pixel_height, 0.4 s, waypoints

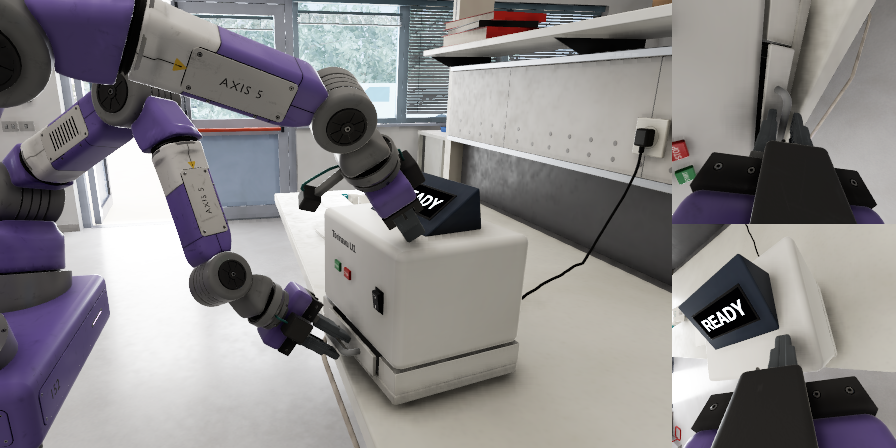R 103 186 619, 45 73 51, 31 40 -86, 0. L -1 399 684, 73 62 29, -57 79 -23, 22. Camera 441, 0 28 96, 100 0 0

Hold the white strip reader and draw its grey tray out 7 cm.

R410235245499500502500 L335342042500500500478
